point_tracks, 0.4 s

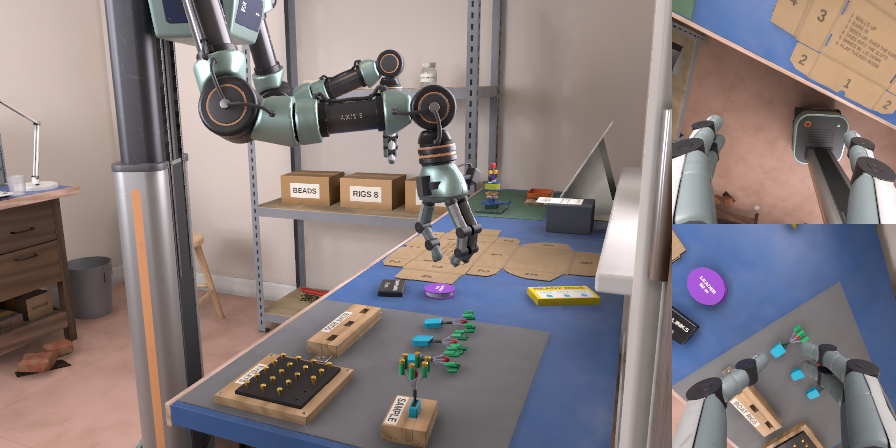R 182 48 982, 13 98 15, 58 5 -82, 34, tips 0 -26 145, 12 25 146, -12 25 146. L 146 -183 1607, 3 98 22, -6 22 -97, 126, tips 0 75 145, 12 -74 147, -12 -74 147. Base. Camera 389, -3 -97 -22
0: (439.2, 179.4, 0.964)
1: (435.4, 251.2, 1.004)
2: (459.5, 254.1, 0.960)
3: (0.000, -0.026, 0.145)
4: (0.012, 0.025, 0.146)
5: (-0.012, 0.025, 0.146)
10: (389.9, 108.0, 1.581)
11: (390.8, 157.2, 1.536)
12: (389.5, 151.1, 1.678)
13: (0.000, 0.075, 0.145)
14: (0.012, -0.074, 0.147)
15: (-0.012, -0.074, 0.147)
base: (0.000, 0.000, 0.000)

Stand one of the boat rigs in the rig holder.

0: (437.7, 183.9, 0.960)
1: (434.5, 255.6, 1.001)
2: (456.6, 259.5, 0.955)
10: (389.9, 108.1, 1.581)
11: (390.8, 157.2, 1.536)
12: (389.5, 151.1, 1.679)
